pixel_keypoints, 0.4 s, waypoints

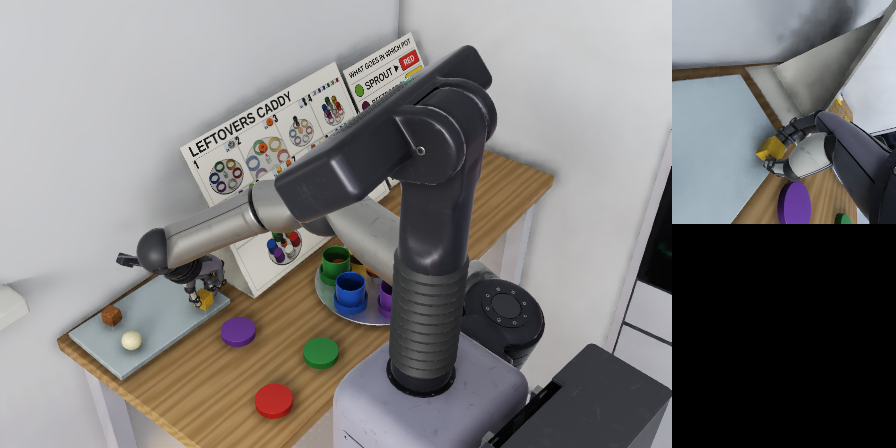R -232 125 1333, 0 79 61, 48 -54 69, 22, tips 13 21 105, 20 56 105, 5 56 105, -8 34 56. Base. Camera 950, 0 -79 -61

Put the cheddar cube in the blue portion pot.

R377484474380574479388561471t504533486i497481493m499484493r500500497 B500500500
